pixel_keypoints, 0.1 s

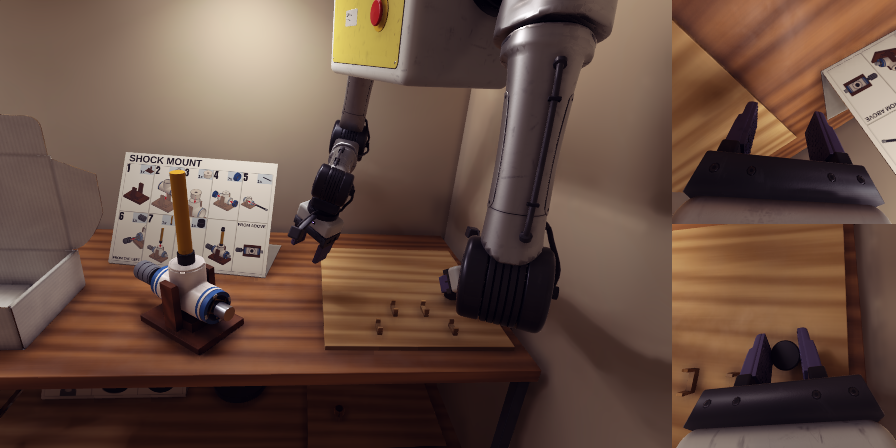R 276 141 934, -22 28 93, 97 -5 25, 33. L -61 53 910, -32 77 55, -72 -57 39, 60. Base. Camera 539, 6 -92 -39

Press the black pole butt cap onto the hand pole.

R643562453608578460615577453 L488471499 B500500500
